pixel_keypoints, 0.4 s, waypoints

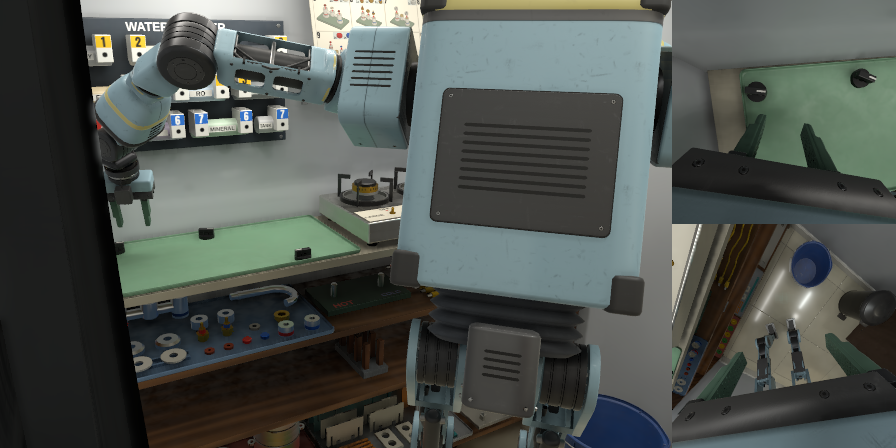R 485 -159 1195, -1 94 33, 96 10 -27, 110. L -458 -9 1269, -5 78 63, 99 -5 15, 49. Base. Camera 1287, 1 -95 -33

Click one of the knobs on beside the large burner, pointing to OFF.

R733302500 L270448527293505533262508528 B500500500
